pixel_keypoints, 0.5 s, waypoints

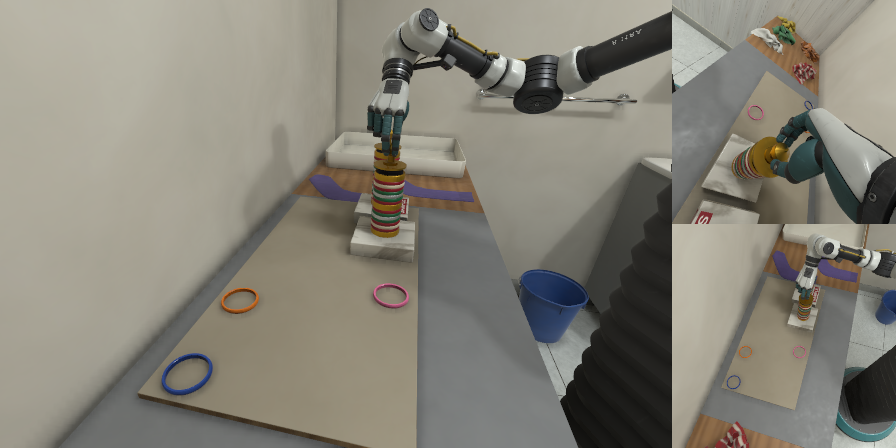R 123 -166 738, -2 89 45, -31 43 -85, 27, tips 16 25 125, 24 66 125, 6 67 125, -10 40 66, -21 39 60. Base. Camera 438, 2 -89 -45

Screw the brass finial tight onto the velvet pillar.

R561297500561383482550386521t501521493i499492498m500490497r500500495l500500497 B500500500
